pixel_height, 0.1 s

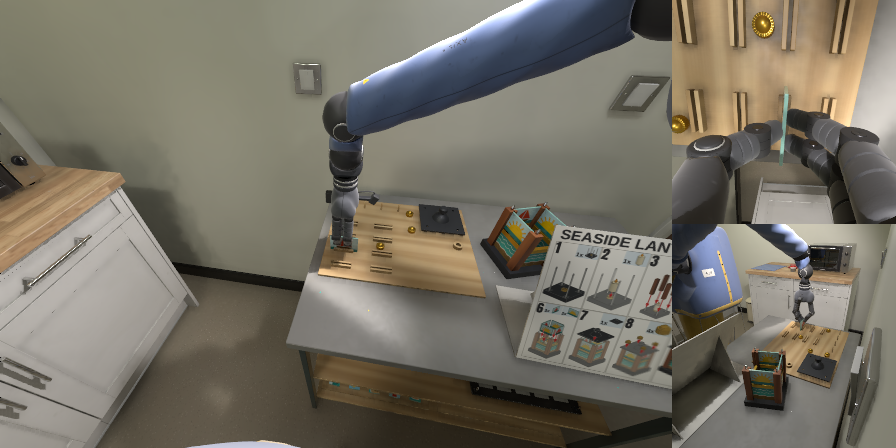R 22 541 536, 0 100 0, -17 0 -99, 0, tips 0 -12 176, 15 10 177, -15 9 178. Base. Camera 612, 0 68 74, 100 0 0

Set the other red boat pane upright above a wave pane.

R343234077t500513494i500491496m500490495 B500500500
